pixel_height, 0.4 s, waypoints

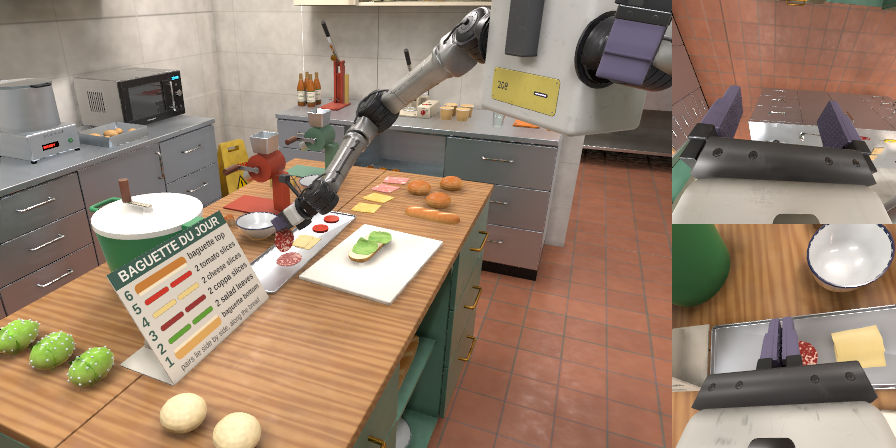R -175 612 1361, -74 59 32, 40 0 92, 3. L 285 68 522, -16 99 4, 53 5 85, 94. Base. Camera 732, 0 41 91, 100 1 0

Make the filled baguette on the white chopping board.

R307212137499508499497 L627063663 B500500500
